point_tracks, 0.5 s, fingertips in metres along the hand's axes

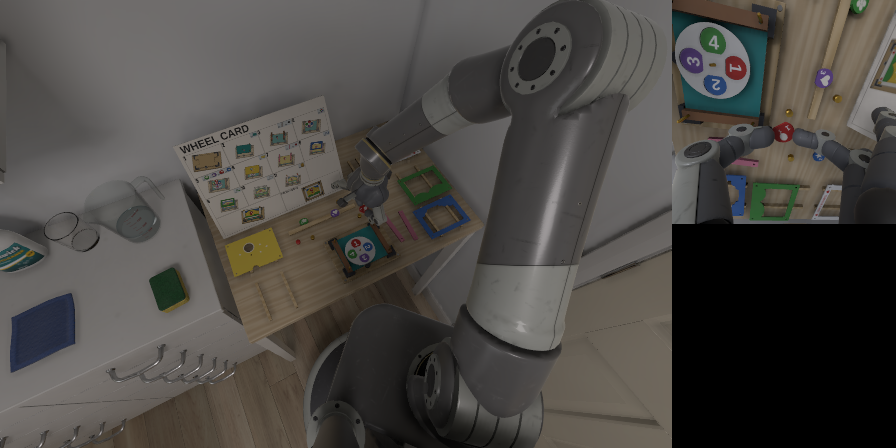R 83 -45 921, -4 41 91, -55 -77 32, 21, tips 0 -23 158, 30 113 166, 0 20 160, -30 112 166. Base. Head 20 62. Camera 860, 0 -47 -88
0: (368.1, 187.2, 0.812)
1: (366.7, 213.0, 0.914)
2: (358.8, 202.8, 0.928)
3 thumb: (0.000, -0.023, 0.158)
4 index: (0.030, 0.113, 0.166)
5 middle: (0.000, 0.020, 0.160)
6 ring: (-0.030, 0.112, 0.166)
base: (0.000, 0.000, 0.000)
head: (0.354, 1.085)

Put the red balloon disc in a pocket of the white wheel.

0: (363.5, 205.7, 0.786)
1: (361.4, 227.2, 0.893)
2: (352.7, 225.6, 0.893)
3 thumb: (0.000, -0.021, 0.157)
4 index: (0.030, 0.112, 0.166)
5 middle: (0.000, 0.018, 0.159)
6 ring: (-0.030, 0.112, 0.167)
